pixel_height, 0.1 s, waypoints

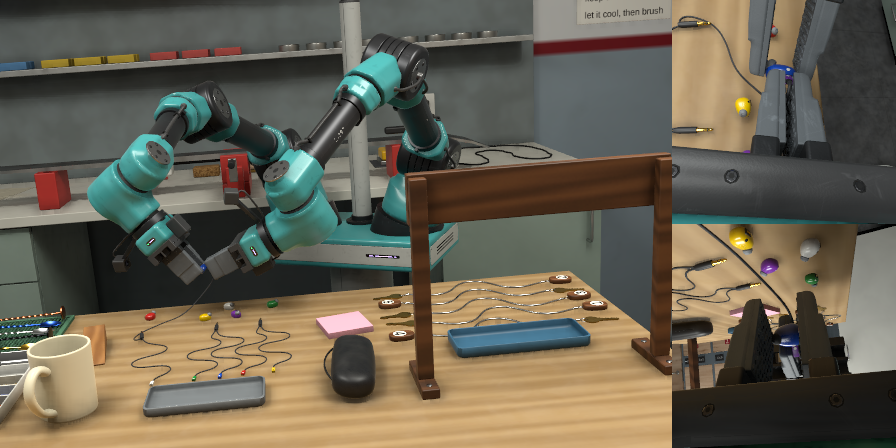R -279 383 1309, 61 79 -4, 6 0 100, 21. L -237 378 1310, -90 43 5, 5 0 100, 4. Camera 466, -2 23 97, 100 7 0

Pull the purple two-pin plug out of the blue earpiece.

R192270082500500500479 L220258100499500499497
